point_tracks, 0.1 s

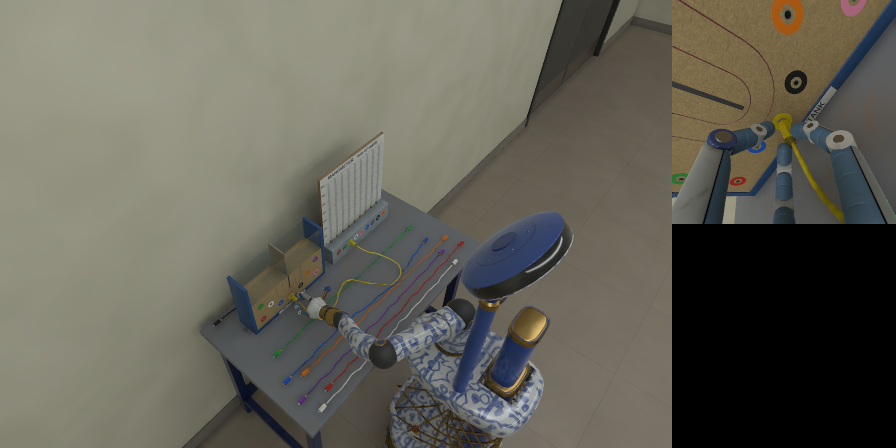R -156 322 2051, -71 -24 66, 25 79 56, 21, tips 0 -20 147, 15 9 146, -15 9 146. Base. Camera 1768, -3 -69 -72
0: (317.9, 308.2, 1.972)
1: (297.1, 294.8, 2.040)
2: (299.9, 301.6, 2.063)
3: (0.000, -0.020, 0.147)
4: (0.015, 0.009, 0.146)
5: (-0.015, 0.009, 0.146)
base: (0.000, 0.000, 0.000)

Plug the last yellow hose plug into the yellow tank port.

0: (317.6, 309.7, 1.974)
1: (297.0, 296.2, 2.042)
2: (299.7, 303.0, 2.065)
